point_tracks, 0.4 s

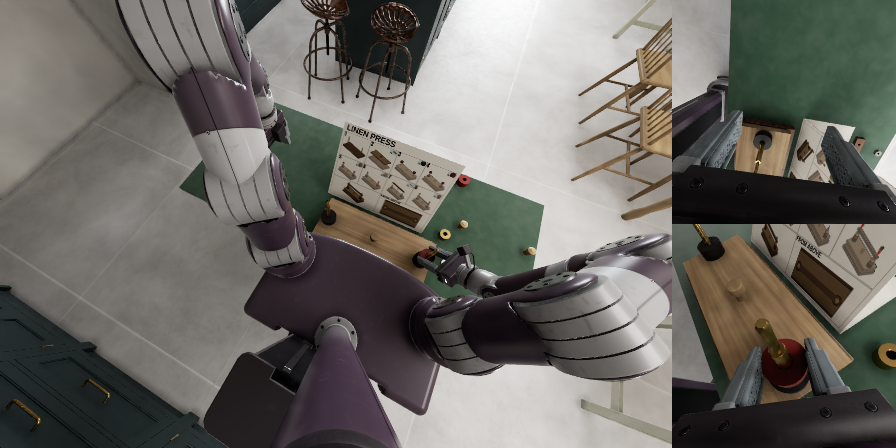R 303 104 743, -47 -30 83, 78 -58 23, 47. L -177 -215 669, 0 36 93, 44 -84 32, 92. Base. Camera 856, 0 -36 -93
0: (460.0, 271.7, 0.643)
1: (419.2, 260.7, 0.735)
2: (433.1, 248.3, 0.751)
10: (263.8, 119.5, 0.557)
11: (285.3, 137.7, 0.687)
12: (265.6, 165.3, 0.652)
base: (0.000, 0.000, 0.000)

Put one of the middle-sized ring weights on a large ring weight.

0: (458.3, 272.4, 0.653)
1: (419.3, 260.5, 0.746)
2: (430.9, 250.1, 0.760)
10: (263.7, 119.5, 0.557)
11: (285.2, 137.8, 0.687)
12: (265.5, 165.4, 0.651)
